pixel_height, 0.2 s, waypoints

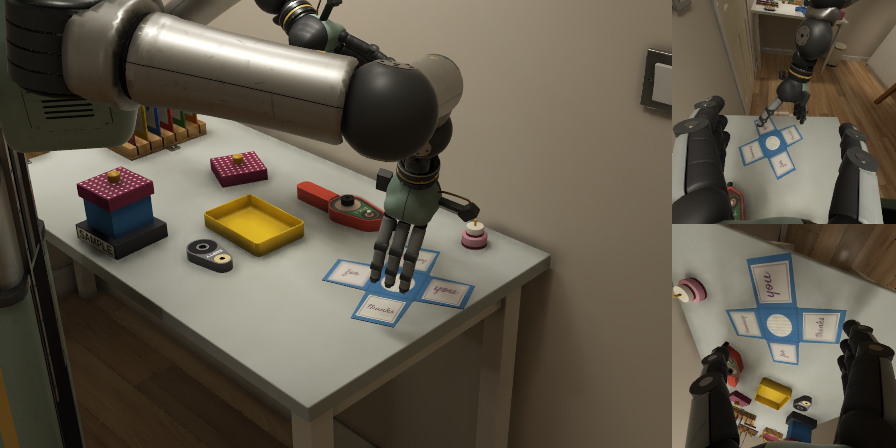R 95 703 1216, -5 94 33, -41 28 -87, 126, tips 0 -75 145, 23 74 147, 0 74 147, -23 74 147. L 18 499 1334, 53 48 -70, -78 -5 -62, 126, tips 0 76 145, 23 -74 147, 0 -74 147, -23 -74 147. Base. Camera 807, -1 48 88, 100 2 0

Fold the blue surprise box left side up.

R398242094490498500500i500500500m500500500r500500500 L353088309500500500500 B500500500
